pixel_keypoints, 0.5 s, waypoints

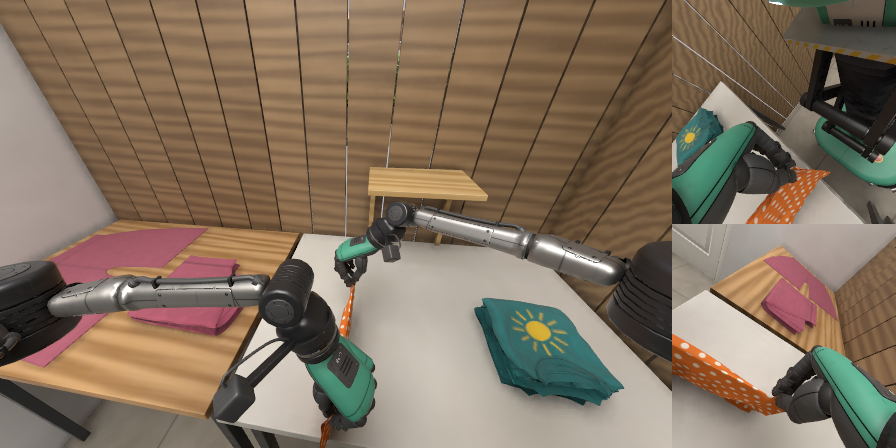R 36 143 563, 1 86 52, -97 -12 22, 0, tips 12 41 124, 22 49 125, 4 52 126, -13 47 121, -28 49 109. L -4 280 334, -17 79 58, -87 -40 29, 0, tips 16 -39 126, 23 -53 127, 7 -51 127, -12 -47 122, -28 -49 109. Base. Camera 1369, -1 -85 -52

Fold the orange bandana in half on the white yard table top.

R533535502534593502526590503t508536479i497479489m501489494r500500500l500501500 L549746516519787504532798507t505456476i496525488m497514492r500500500l500499500 B500500500
